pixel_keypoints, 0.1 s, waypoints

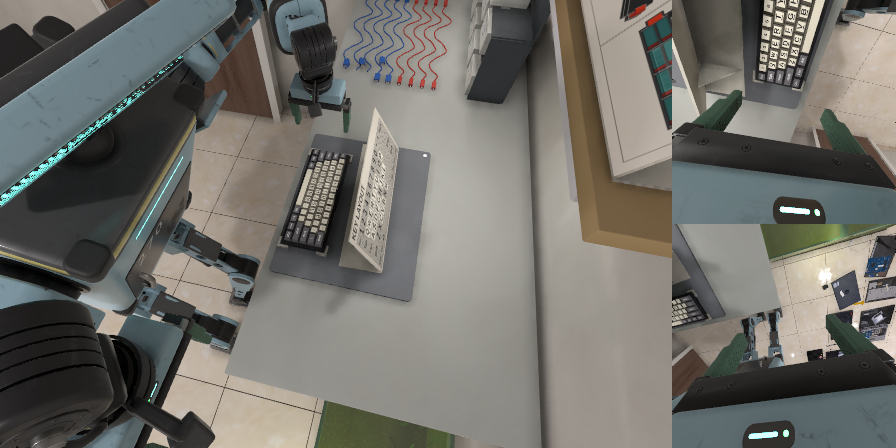R -182 192 394, 2 47 88, -24 86 -46, 110. L -34 -246 826, 4 40 92, -97 -21 14, 110. Base. Camera 770, -1 -47 -88

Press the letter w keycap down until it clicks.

done
